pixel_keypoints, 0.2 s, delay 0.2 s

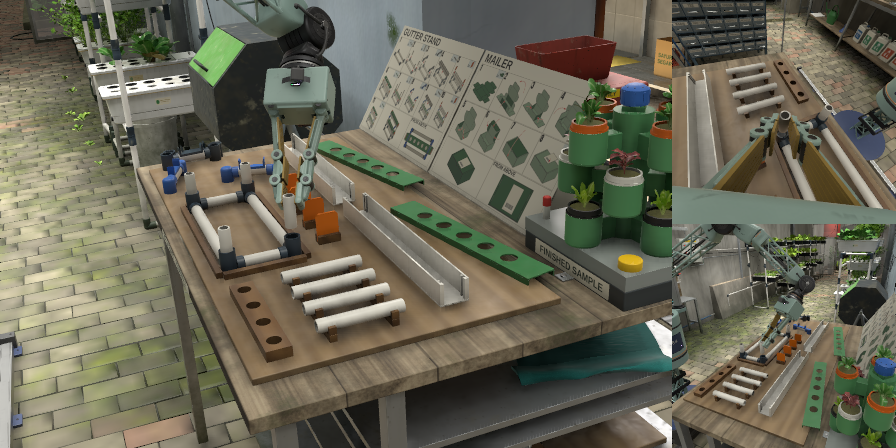R -80 -52 1405, -6 93 -37, -98 0 18, 20. Base. Camera 628, -7 -92 -39

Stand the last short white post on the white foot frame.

R461372501460462503450461500
